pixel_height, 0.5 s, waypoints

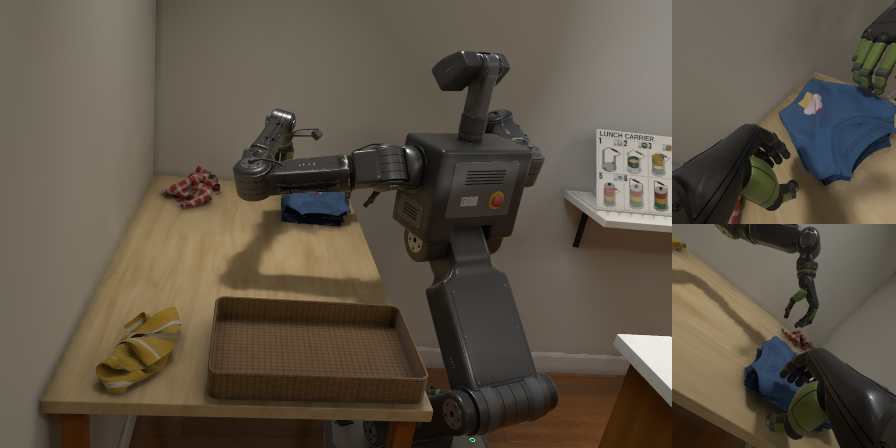R 155 639 1805, -38 93 -6, -92 -38 -12, 52, tips 15 13 124, 21 80 126, 4 80 125, -13 81 122, -27 83 109. L -84 578 1747, 0 100 0, -1 0 -100, 31, tips 15 -24 124, 21 -70 125, 4 -70 125, -13 -70 122, -28 -72 109. Base. Camera 722, 5 38 93, 99 -13 0

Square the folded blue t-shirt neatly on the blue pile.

R365198089499511514501t500500500i500500500m500501500r500500500l500500500 L283176144500500500499t500500500i500500500m500500500r500500500l500500500
